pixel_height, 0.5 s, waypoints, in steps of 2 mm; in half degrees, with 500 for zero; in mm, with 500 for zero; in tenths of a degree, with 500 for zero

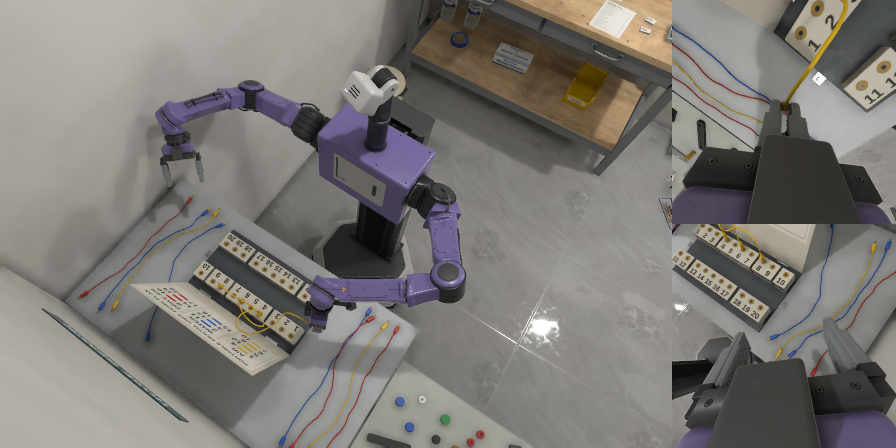R -479 1362 826, 11 73 -67, -99 -1 -17, 94. L -39 1473 372, -10 97 -23, 14 25 96, 11. Base. Camera 2477, 1 90 44, 100 -1 0

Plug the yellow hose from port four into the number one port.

R184179557501500500500 L297325502527484576489 B500500500
